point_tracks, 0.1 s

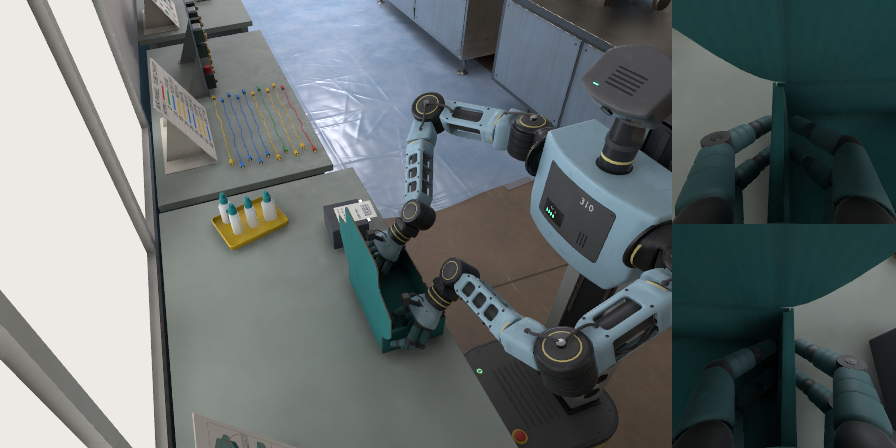R 74 125 1335, -62 67 40, -32 -69 65, 15, tips 19 -15 129, 19 16 130, -19 14 129, -19 -16 129. L 147 277 1167, -59 73 34, -29 -59 76, 12, tips 19 12 127, 19 -16 129, -19 -14 128, -19 13 128. Base. Camera 1820, -6 -73 -68
0: (391.3, 239.9, 1.286)
1: (364.4, 273.6, 1.323)
2: (359.8, 263.9, 1.346)
3: (0.019, -0.015, 0.129)
4: (0.019, 0.016, 0.130)
5: (-0.019, 0.014, 0.129)
6: (-0.019, -0.016, 0.129)
10: (429.3, 304.8, 1.125)
11: (393.9, 333.5, 1.179)
12: (399.0, 343.6, 1.155)
13: (0.019, 0.012, 0.127)
14: (0.019, -0.016, 0.129)
15: (-0.019, -0.014, 0.128)
16: (-0.019, 0.013, 0.128)
base: (0.000, 0.000, 0.000)

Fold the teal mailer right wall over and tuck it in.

0: (391.2, 240.5, 1.288)
1: (364.5, 274.7, 1.323)
2: (359.2, 263.6, 1.349)
3: (0.019, -0.019, 0.130)
4: (0.019, 0.019, 0.130)
5: (-0.019, 0.019, 0.130)
6: (-0.019, -0.020, 0.130)
10: (429.3, 305.2, 1.126)
11: (393.7, 333.6, 1.180)
12: (399.1, 344.4, 1.154)
13: (0.019, 0.014, 0.127)
15: (-0.019, -0.016, 0.128)
16: (-0.019, 0.015, 0.128)
